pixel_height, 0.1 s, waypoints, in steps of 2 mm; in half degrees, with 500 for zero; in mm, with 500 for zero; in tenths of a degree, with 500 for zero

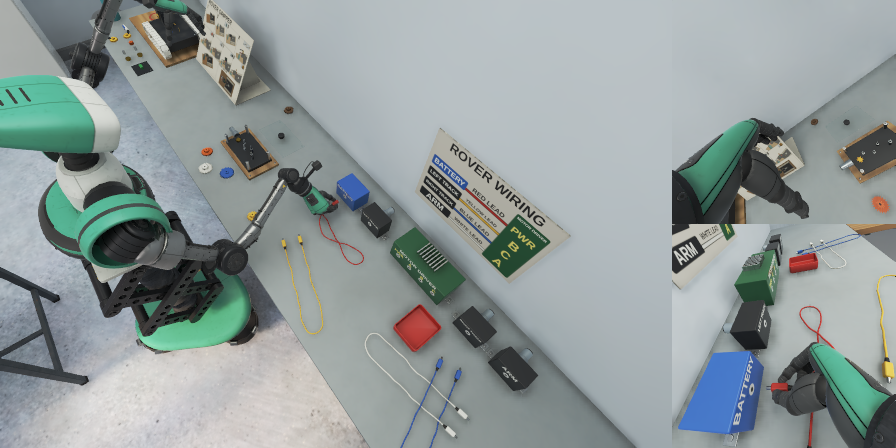R 25 1065 723, 54 71 45, 40 25 -88, 2, tips 16 34 125, 16 58 126, 7 45 66, -10 42 58, -22 41 53. L -479 677 1116, 0 100 0, -80 0 -60, 96, tips 15 12 123, 21 -106 124, 4 -106 125, -13 -107 122, -28 -104 102. Base. Camera 1911, 3 86 51, 100 -3 0

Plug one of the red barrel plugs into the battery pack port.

R334201424500500500498t500508498i501493498m500500500r500500500l500500500 L185036617500500500500 B500500500
